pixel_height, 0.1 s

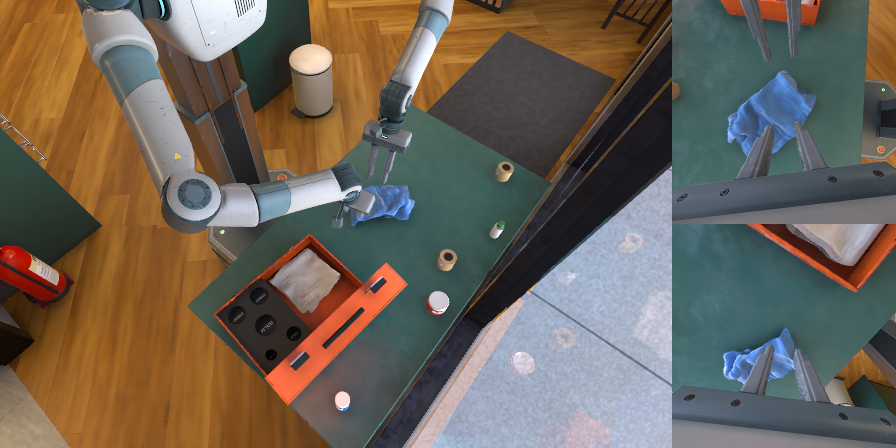R 41 1006 616, 13 95 28, -90 -1 44, 35. L 115 1007 737, -13 95 -29, -90 1 44, 35. Base. Camera 1103, -1 87 49, 100 1 0

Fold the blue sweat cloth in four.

R351206105495526502505 L387173105505526498505 B500500500
